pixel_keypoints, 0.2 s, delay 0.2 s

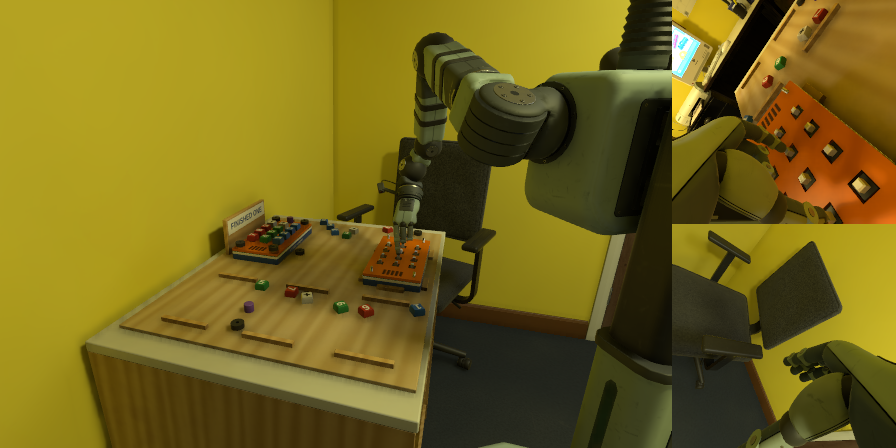R 607 -181 1075, 0 94 33, -13 -33 94, 81, tips 13 -10 103, 18 89 104, 3 90 105, -11 90 102. L 163 53 971, 3 95 32, 30 -31 90, 44, tips 12 0 105, 13 -77 105, 5 -37 59, -8 -34 52. Base. Camera 433, 0 -94 -33

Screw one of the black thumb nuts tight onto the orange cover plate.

R723336500727407500704398500 L564454496565517493561529500t500500500i500500500m500500504r500500503 B500500500
